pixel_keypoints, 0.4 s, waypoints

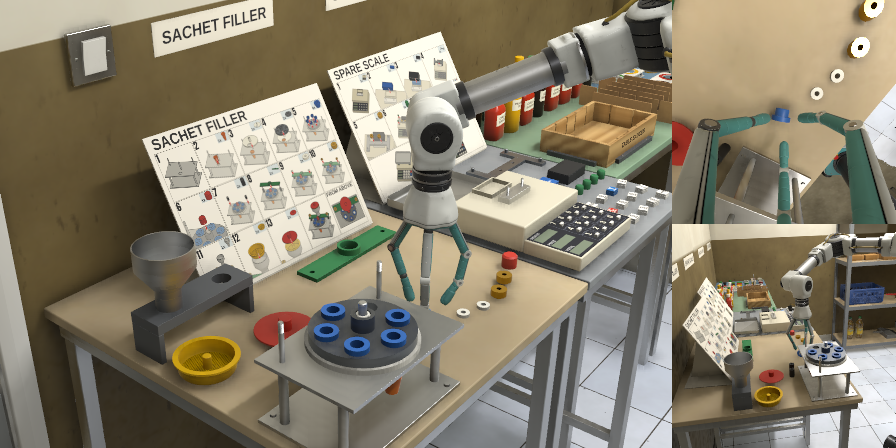R 145 124 1391, 1 90 44, 77 27 -58, 48, tips 0 -30 199, 27 16 200, -26 15 200. Base. Camera 776, -1 -90 -44

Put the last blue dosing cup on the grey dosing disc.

R588531508573618509599640507t500505500i496497500m505497500 B500500500
